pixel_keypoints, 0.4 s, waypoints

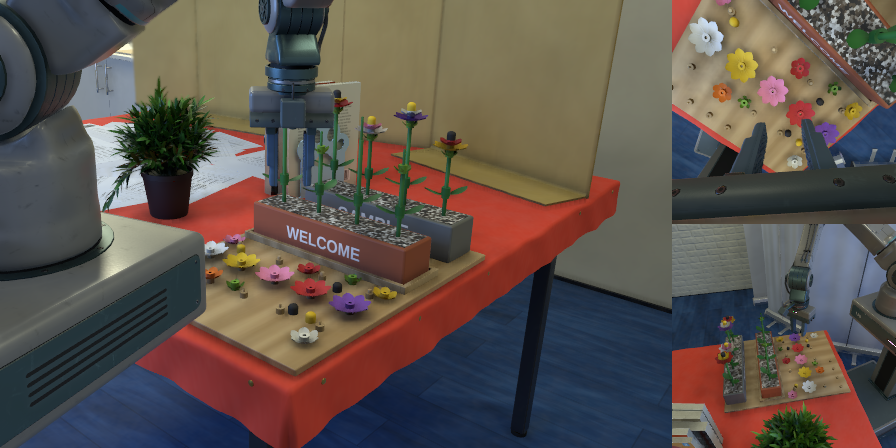R -64 -66 945, -4 94 35, 99 -1 13, 35. Base. Camera 442, 4 -94 -34

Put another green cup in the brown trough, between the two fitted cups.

R397429522381555510416544533 B500500500
